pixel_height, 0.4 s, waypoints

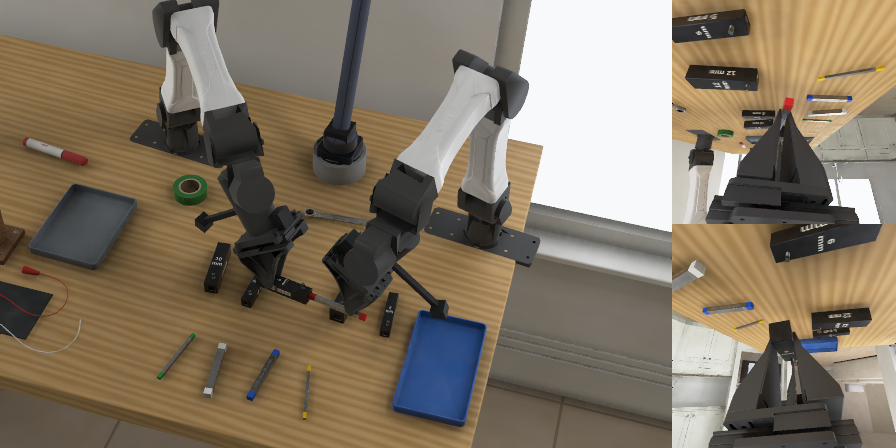R -77 1353 1182, 45 81 -36, 44 15 88, 21. L 55 1347 1117, -51 85 15, -46 -12 -88, 7. Camera 1444, 2 72 69, 100 -2 0

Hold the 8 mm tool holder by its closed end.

R269277091500501500490 L349307097498502500493
